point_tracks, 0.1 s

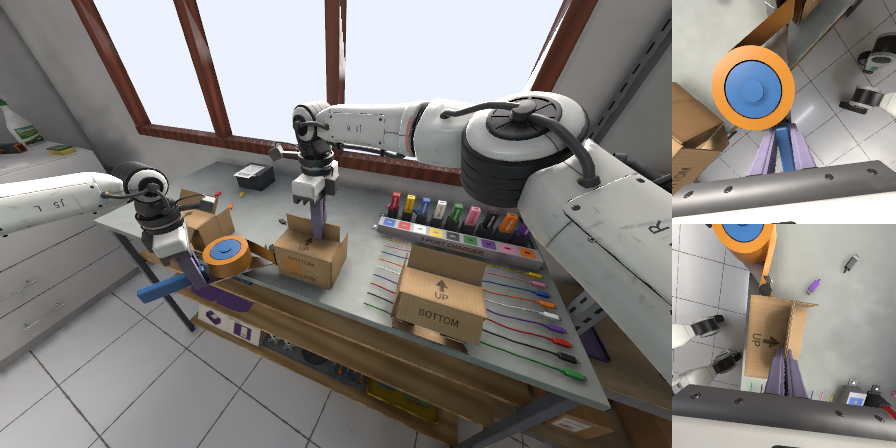R -40 21 559, 0 79 61, 37 -57 74, 2. L -333 131 543, 0 78 62, 52 53 -67, 22. Base. Head -7 38. Camera 479, 0 -79 -61
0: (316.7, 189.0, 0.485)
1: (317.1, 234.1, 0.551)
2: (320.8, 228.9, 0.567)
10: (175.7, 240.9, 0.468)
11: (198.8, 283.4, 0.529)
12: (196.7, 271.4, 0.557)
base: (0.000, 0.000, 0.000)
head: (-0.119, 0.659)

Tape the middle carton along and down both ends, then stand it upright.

0: (316.2, 191.2, 0.487)
1: (316.8, 235.7, 0.554)
2: (320.1, 230.9, 0.568)
10: (164.1, 247.6, 0.451)
11: (189.4, 287.2, 0.519)
12: (188.4, 281.2, 0.532)
